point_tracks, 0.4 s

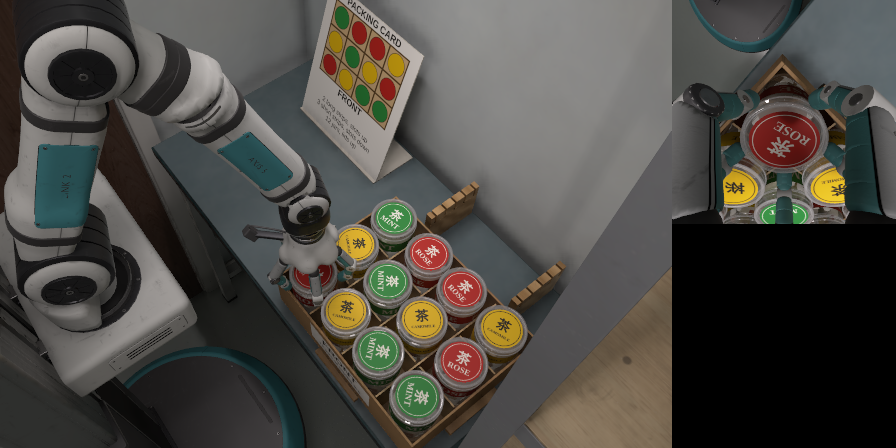R -42 87 1130, 3 52 86, 89 -41 22, 87, tips 0 -51 147, 48 -16 146, 30 42 146, -30 42 147, -49 -15 146. Base. Camera 1155, -2 -52 -85
0: (307.4, 237.9, 1.028)
1: (285.1, 283.7, 1.119)
2: (338.0, 258.5, 1.142)
3: (0.000, -0.051, 0.147)
4: (0.048, -0.016, 0.146)
5: (0.030, 0.042, 0.146)
6: (-0.030, 0.042, 0.147)
7: (-0.049, -0.015, 0.146)
base: (0.000, 0.000, 0.000)

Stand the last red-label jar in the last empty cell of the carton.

0: (305.7, 222.6, 0.988)
1: (279.1, 272.7, 1.077)
2: (341.1, 244.4, 1.103)
3: (0.000, -0.058, 0.147)
4: (0.055, -0.018, 0.146)
5: (0.034, 0.047, 0.147)
6: (-0.034, 0.047, 0.147)
7: (-0.055, -0.018, 0.146)
